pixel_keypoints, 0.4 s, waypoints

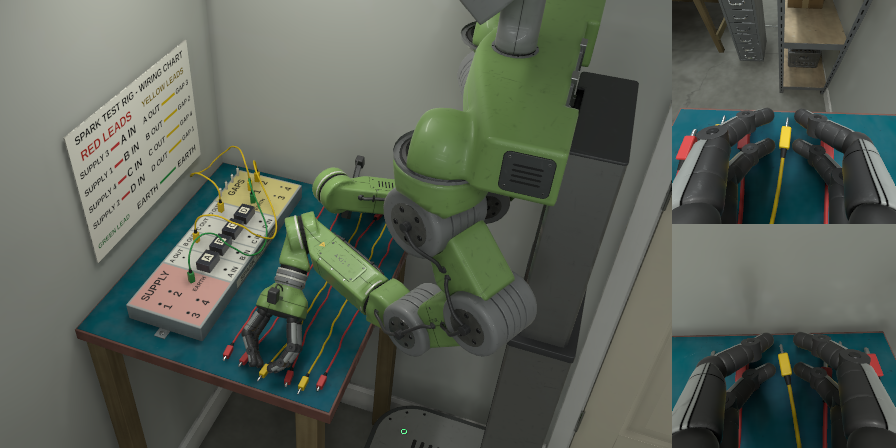R 66 -59 1731, 27 4 96, 93 24 -27, 19, tips 18 -18 147, 18 18 147, -18 18 147, -18 -17 146. L -131 260 1346, -28 95 -14, -94 -23 26, 20, tips 18 18 146, 18 -18 147, -18 -17 147, -18 18 147. Base. Camera 1092, 2 -77 -64

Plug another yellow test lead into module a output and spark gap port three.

R514457500519460500534466500t500500500i500500500m500500500r500500500 L447614499418701499440711498t500500500i500501500m500499500r500500500 B500500500
